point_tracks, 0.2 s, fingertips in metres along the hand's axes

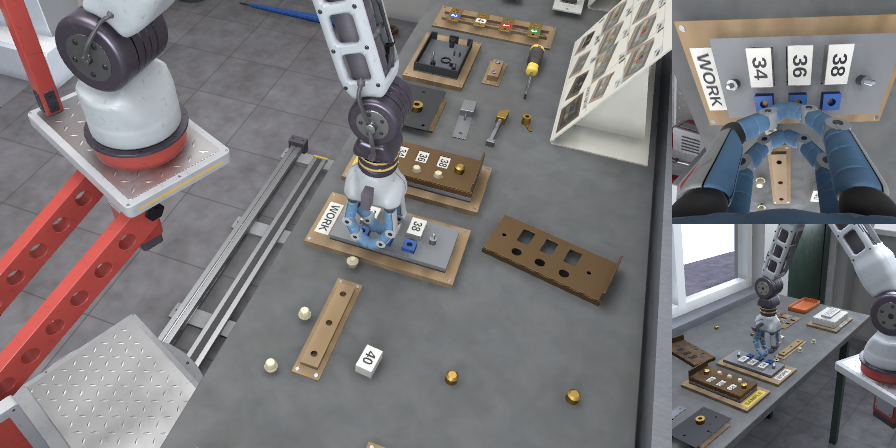R 61 16 1057, -1 69 72, 93 27 -25, 0, tips 19 -1 144, 18 7 145, -18 4 146, -18 -4 145. Base. Camera 830, 1 -69 -72
0: (375.5, 178.9, 0.970)
1: (366.2, 230.7, 1.059)
2: (377.5, 234.0, 1.054)
3 thumb: (0.019, -0.001, 0.144)
4 index: (0.018, 0.007, 0.145)
5 middle: (-0.018, 0.004, 0.146)
6 ring: (-0.018, -0.004, 0.145)
base: (0.000, 0.000, 0.000)

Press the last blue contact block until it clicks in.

0: (363.7, 176.2, 0.976)
1: (355.3, 228.0, 1.065)
2: (366.5, 231.2, 1.060)
3 thumb: (0.019, 0.031, 0.120)
4 index: (0.018, -0.040, 0.105)
5 middle: (-0.018, -0.042, 0.102)
6 ring: (-0.018, 0.043, 0.103)
